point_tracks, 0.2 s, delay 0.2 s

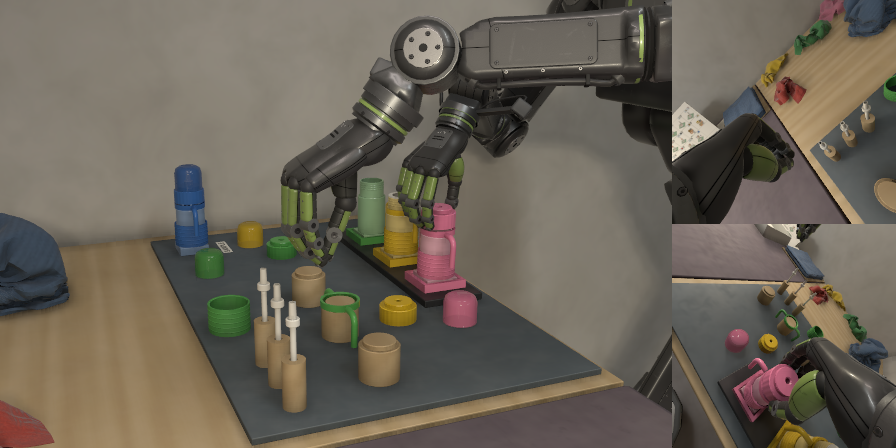R 159 -11 1236, 0 95 30, -67 22 -71, 46, tips 13 14 124, 21 75 125, 3 75 125, -13 68 122, -28 69 110. L -16 25 819, 0 96 29, 98 -6 18, 0, tips 15 -41 124, 22 -51 126, 4 -50 125, -12 -51 121, -28 -53 110. Base. Camera 470, -1 -96 -28
0: (439.5, 140.5, 1.201)
1: (448.7, 211.7, 1.260)
2: (423.9, 220.8, 1.213)
3: (0.013, 0.014, 0.124)
4: (0.021, 0.075, 0.125)
5: (0.003, 0.075, 0.125)
6: (-0.013, 0.068, 0.122)
7: (-0.028, 0.069, 0.110)
10: (318.6, 132.7, 0.784)
11: (329.1, 246.9, 0.821)
12: (310.0, 248.1, 0.817)
13: (0.015, -0.041, 0.124)
14: (0.022, -0.051, 0.126)
15: (0.004, -0.050, 0.125)
16: (-0.012, -0.051, 0.121)
17: (-0.028, -0.053, 0.110)
base: (0.000, 0.000, 0.000)

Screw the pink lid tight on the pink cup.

0: (439.7, 143.3, 1.200)
1: (453.7, 219.0, 1.235)
2: (420.4, 218.7, 1.238)
3: (0.021, 0.053, 0.113)
4: (0.020, 0.052, 0.119)
5: (0.004, 0.060, 0.121)
10: (318.8, 132.8, 0.784)
11: (329.4, 247.0, 0.820)
12: (310.1, 248.2, 0.817)
13: (0.015, -0.045, 0.123)
14: (0.021, -0.048, 0.125)
16: (-0.012, -0.051, 0.122)
